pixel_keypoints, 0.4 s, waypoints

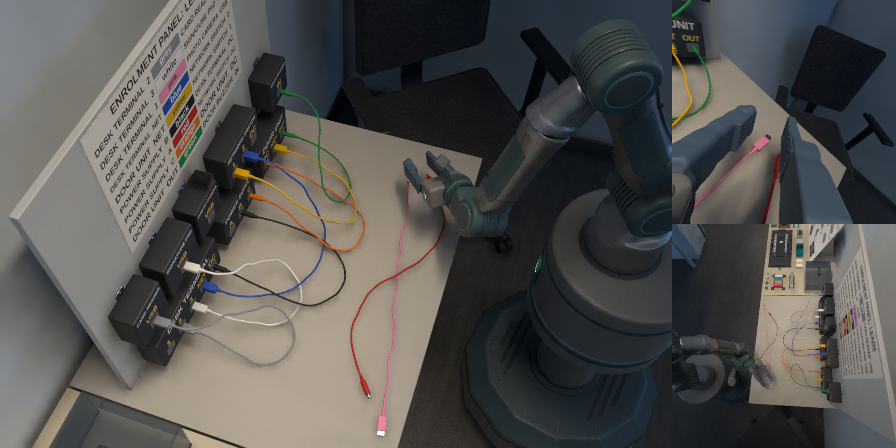R 198 -136 1510, -29 -50 82, 94 -30 15, 36. Base. Camera 1254, -1 -57 -82

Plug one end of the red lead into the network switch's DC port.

R618460528589423527612412523 B500500500
